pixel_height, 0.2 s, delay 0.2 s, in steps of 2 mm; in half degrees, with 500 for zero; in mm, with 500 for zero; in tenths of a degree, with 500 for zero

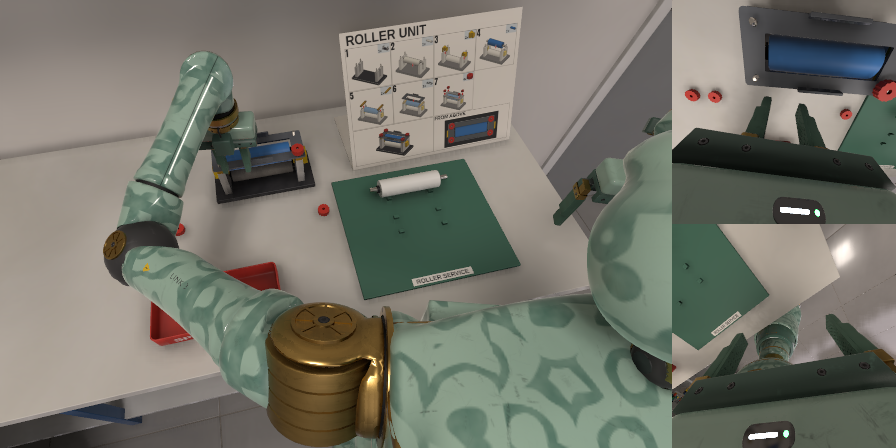R 426 517 325, 0 100 0, 99 0 -16, 110. L -201 598 509, 0 100 -1, 100 0 9, 35. Base. Camera 1584, 0 85 53, 100 0 0

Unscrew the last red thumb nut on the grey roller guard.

R598221534500500500500 L274140508500588500500 B500500500
